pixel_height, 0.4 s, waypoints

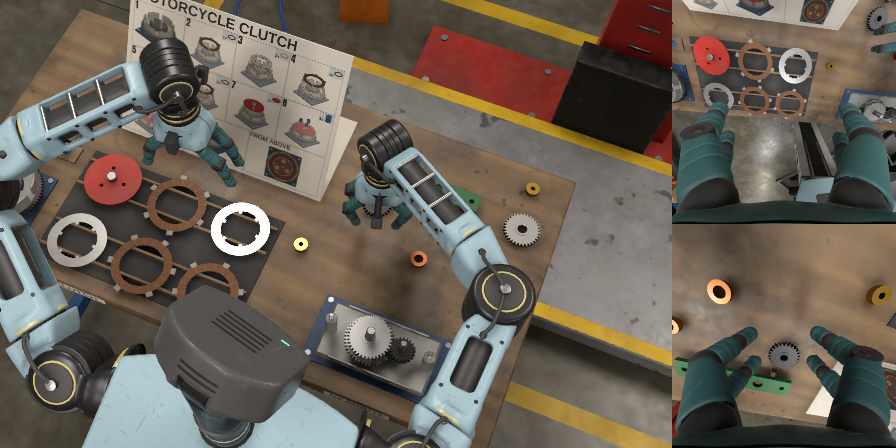R 89 1395 712, -1 100 -2, -99 0 10, 54, tips 18 -35 131, 19 35 131, -19 35 131, -19 -35 131. L -204 1159 681, 0 100 0, 96 0 -29, 112, tips 19 66 131, 19 -66 131, -19 -66 131, -19 66 131. Base. Camera 1466, 1 90 44, 100 -1 0

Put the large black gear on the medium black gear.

R377191053502532500501t500500500i500500500m500500500r500500500 L192158307 B500500500
